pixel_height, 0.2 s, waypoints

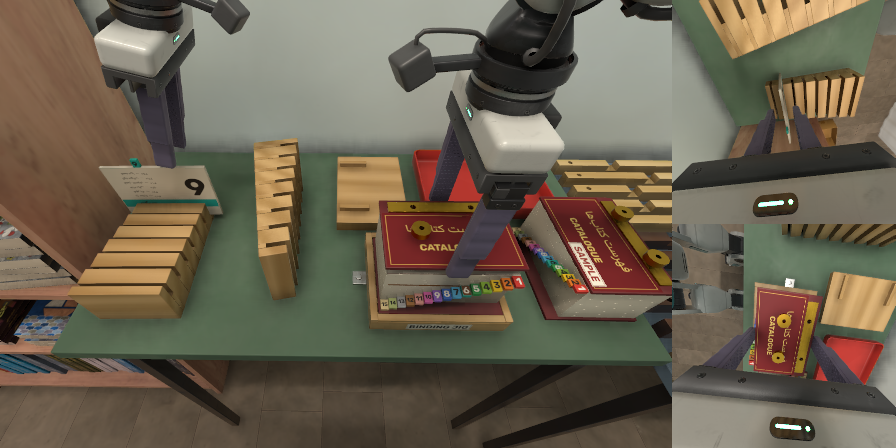R 136 296 244, 0 100 0, 3 0 100, 105. L -230 269 365, -26 97 1, -1 1 -100, 34. Base. Head 0 50. Camera 421, 0 77 64, 100 0 0

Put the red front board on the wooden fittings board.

R451220137500500500496 L170147151 B500500500
